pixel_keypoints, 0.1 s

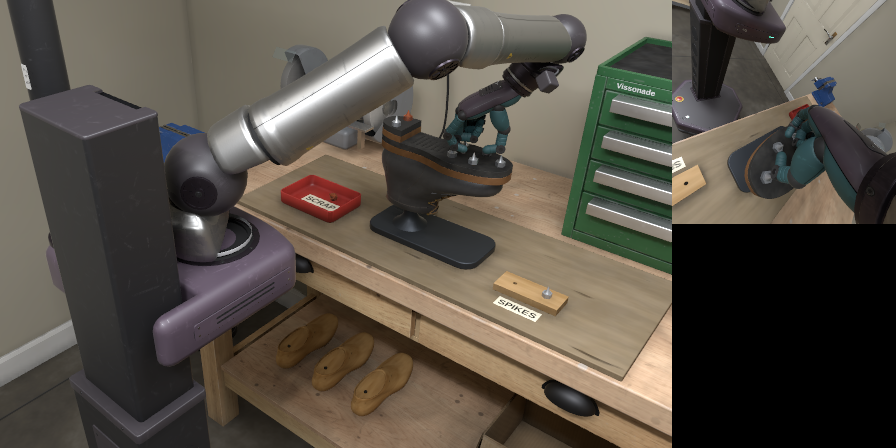R 244 -122 1172, -1 85 52, -99 -8 11, 14, tips 18 26 106, 17 67 108, 6 44 74, -10 40 66, -21 40 59. Base. Camera 727, 1 -86 -51

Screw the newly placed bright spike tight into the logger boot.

R643302503642397508627401497t499499501i500500500m500500500r500500500l500500500 B500500500
